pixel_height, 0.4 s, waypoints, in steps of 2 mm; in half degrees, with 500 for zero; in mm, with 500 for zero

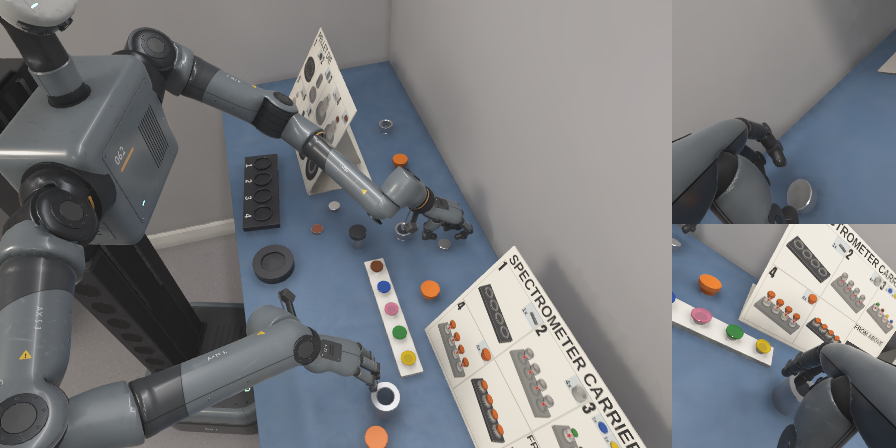R -35 877 335, 0 100 -1, 100 0 -7, 96, tips 17 -12 122, 29 105 124, 6 106 125, -18 106 121. L 223 934 690, 6 100 1, -99 6 -8, 25, tips 17 -18 108, 27 -75 109, 6 -44 75, -13 -40 67. Camera 1768, -4 78 62, 100 6 0

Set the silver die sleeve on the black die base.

R361373457501499500500t500499500i500501500m500501500r500501500 L444236417500500500501i500500500m500500501r500500500
